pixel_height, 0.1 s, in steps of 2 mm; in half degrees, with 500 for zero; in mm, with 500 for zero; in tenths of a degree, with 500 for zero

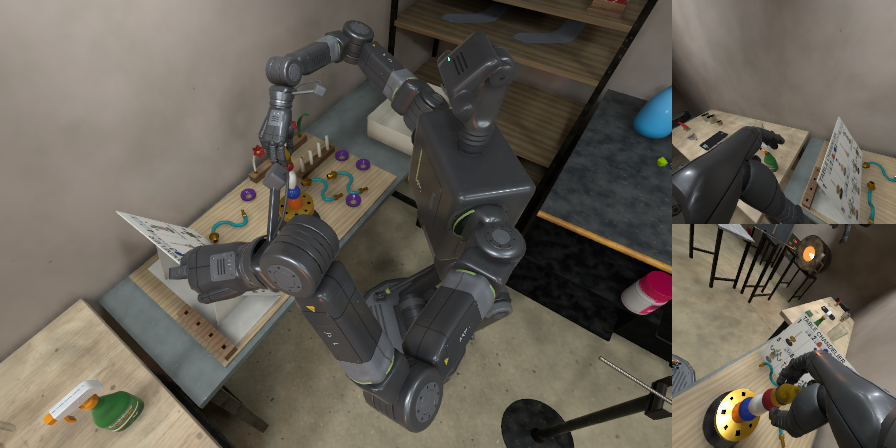R -171 695 748, 1 100 0, -31 0 -95, 31, tips 15 24 125, 24 70 125, 7 69 125, -10 40 66, -21 39 60. L -200 490 287, -22 88 42, 97 16 17, 96, tips 15 12 123, 23 -106 124, 6 -106 125, -10 -40 66, -22 -39 60. Base. Camera 1876, -4 80 59, 100 4 0

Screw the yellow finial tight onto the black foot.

R285156591500460501500t500500500i500499500m500500500r500500499l500500500 L222264693t500500500i500500500r500500500l500500500 B500500500
